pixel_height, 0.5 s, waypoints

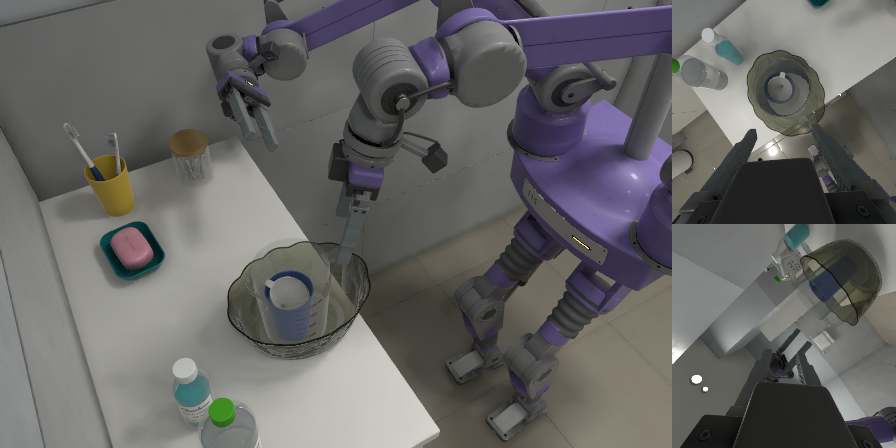R -117 584 713, 32 -2 -95, 69 69 22, 36. L 10 602 533, -20 98 -5, 1 6 100, 80. Camera 827, 0 74 67, 100 0 0

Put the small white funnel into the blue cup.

R259136243500500500500 L373221245500500500500
